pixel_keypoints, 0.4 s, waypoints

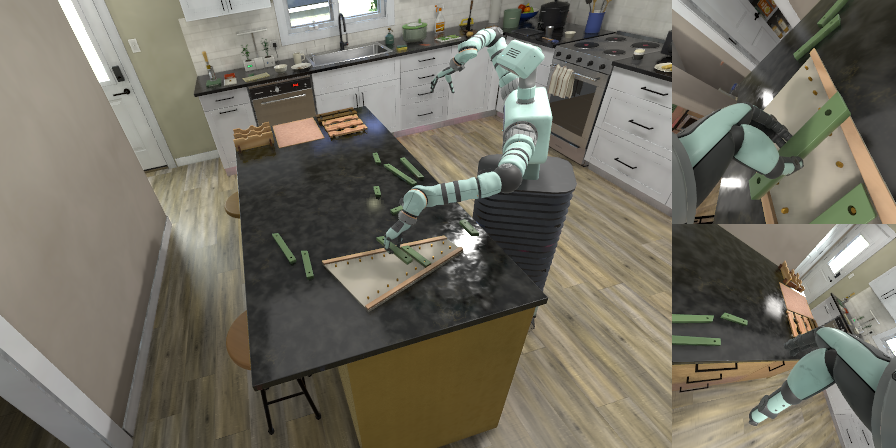R 507 -635 1758, 12 78 61, -85 -23 47, 81, tips 13 -10 103, 18 89 104, 3 90 105. L 208 86 1326, 12 78 62, 84 -41 35, 21, tips 12 -21 104, 17 -55 105, 4 -55 105. Base. Camera 976, -12 -78 -61

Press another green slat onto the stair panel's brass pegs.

R606261501615301500594299500 L556512502560548500554553504t501489498i500507498m500505498 B500500500
